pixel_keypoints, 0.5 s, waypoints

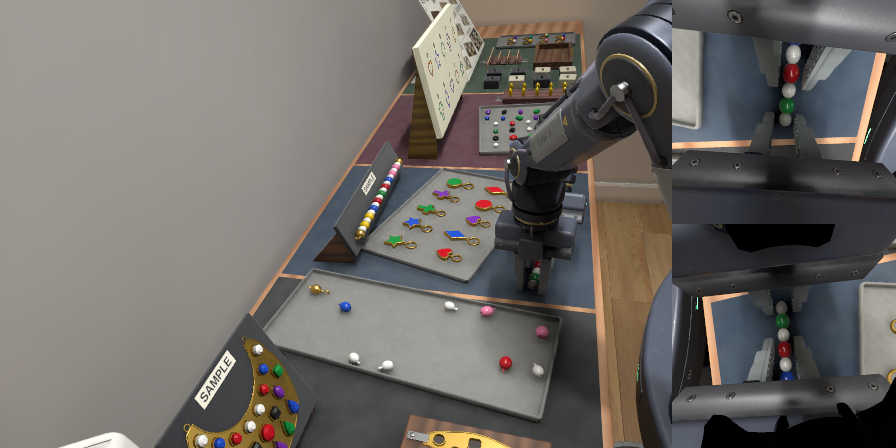R 344 65 908, -15 99 3, -87 -15 46, 23. L 317 96 869, 14 84 53, 88 14 -45, 23. Base. Camera 1440, -14 -84 -53

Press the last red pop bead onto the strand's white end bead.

R711452498713560498687553498 L697481481707580482679573482 B500500500
